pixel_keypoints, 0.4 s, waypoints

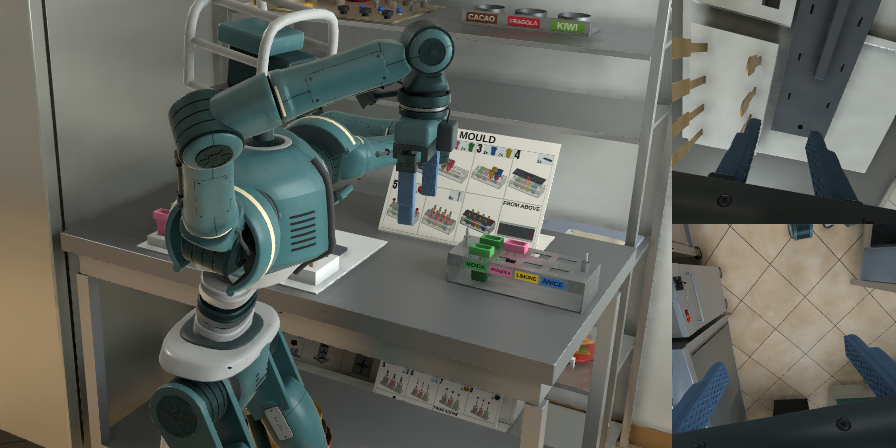R 111 -32 1290, -2 93 37, 33 -34 88, 110. L -66 -49 2277, -2 93 36, 49 -31 82, 44. Base. Camera 930, 2 -93 -36

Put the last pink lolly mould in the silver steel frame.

R585335500 L410389511418455511404467512 B500500500
